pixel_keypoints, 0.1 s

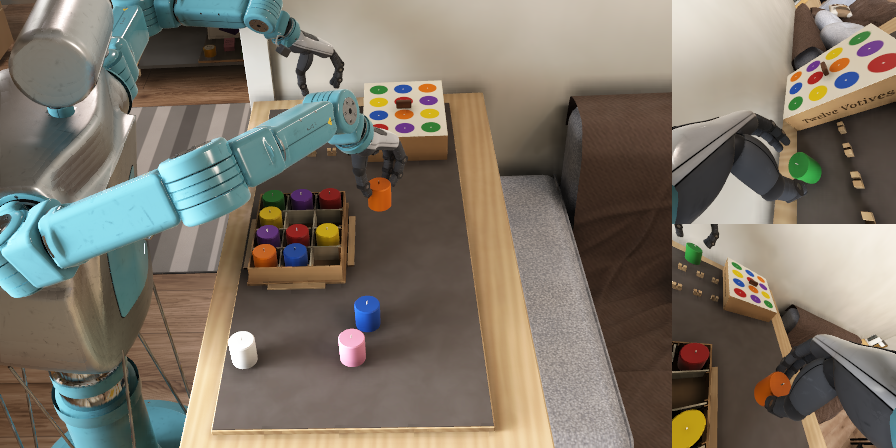R 72 -69 1443, 7 78 62, 73 -47 50, 35, tips 15 22 124, 23 72 125, 6 72 125. L -35 -303 1847, 6 78 62, -88 34 -33, 56, tips 14 -11 124, 24 -82 125, 7 -82 125. Base. Camera 997, -6 -78 -62

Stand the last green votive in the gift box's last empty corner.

R506344511502441513518426508t500509499i500496500m500495499 L479217500t500500500i500500500m500500500 B500500500
